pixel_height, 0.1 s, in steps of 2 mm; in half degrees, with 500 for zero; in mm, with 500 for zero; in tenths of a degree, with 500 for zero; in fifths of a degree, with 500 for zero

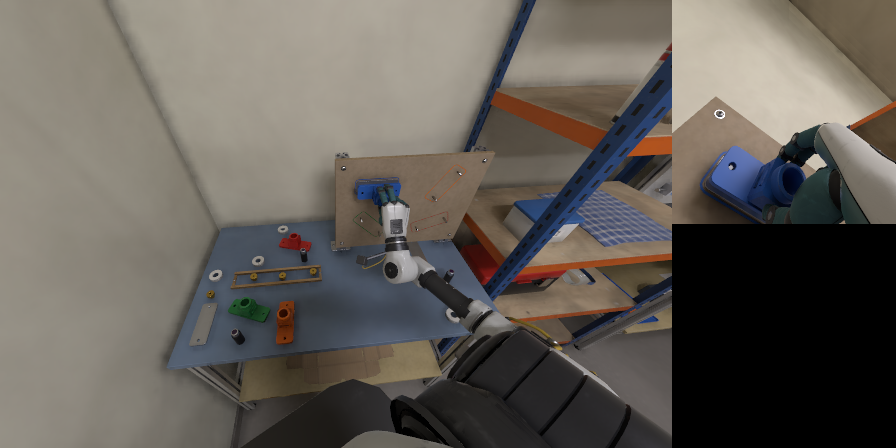R 138 398 562, -10 -1 100, -1 -100 -1, 38, tips 16 20 124, 24 73 125, 5 73 125, -10 43 56, -22 42 51. Base. Head -30 42. Camera 1544, 0 67 74, 100 0 0

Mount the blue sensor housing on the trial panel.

R380195573500500500485t503534489i498483496m500484495r500500500l500500500 B500500500
